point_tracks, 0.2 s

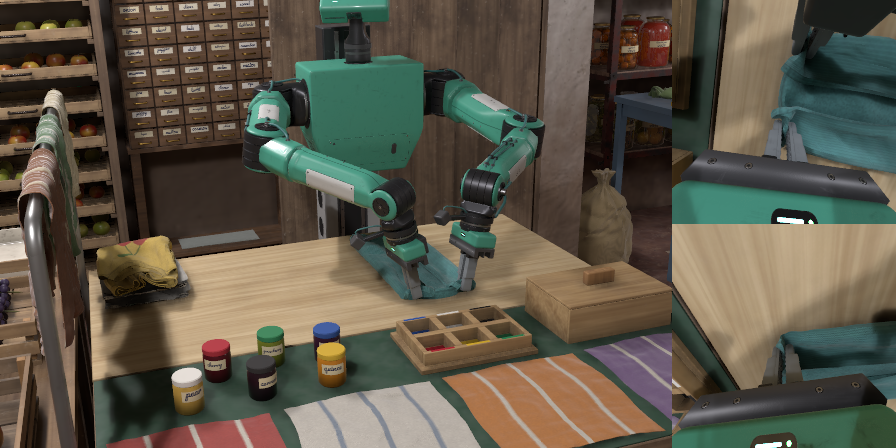R 164 140 1641, 24 91 34, -33 -25 91, 6. L 271 126 1669, -14 96 22, -33 -26 91, 8. Base. Camera 1462, -4 -95 -32
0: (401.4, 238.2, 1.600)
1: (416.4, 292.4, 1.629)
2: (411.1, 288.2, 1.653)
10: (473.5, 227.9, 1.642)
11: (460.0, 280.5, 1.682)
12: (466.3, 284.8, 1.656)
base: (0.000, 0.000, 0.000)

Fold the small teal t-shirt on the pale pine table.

0: (401.4, 239.6, 1.601)
1: (416.2, 293.7, 1.631)
2: (411.0, 289.5, 1.654)
10: (473.6, 229.8, 1.644)
11: (460.6, 282.6, 1.681)
12: (466.1, 286.4, 1.659)
